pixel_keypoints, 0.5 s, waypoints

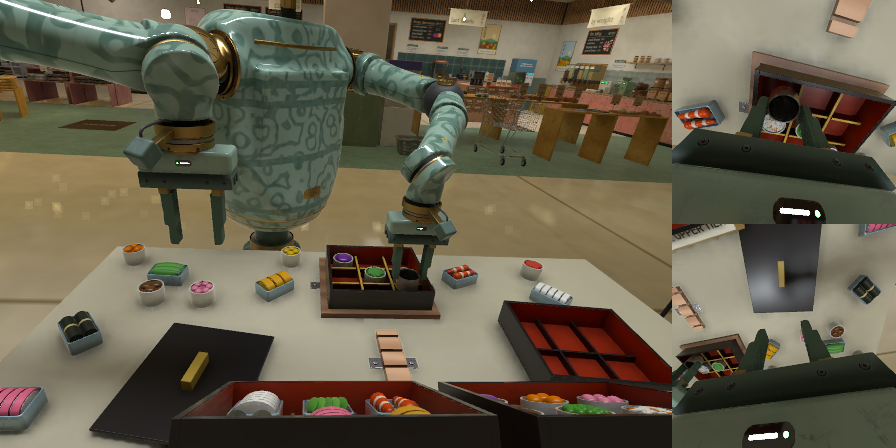R -190 14 497, -6 91 42, -100 -2 -9, 46. L 144 95 709, -7 90 42, -100 -4 -8, 43. Base. Camera 447, 7 -91 -42

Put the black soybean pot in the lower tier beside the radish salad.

R352384500 L584496496559578497587580497 B500500500
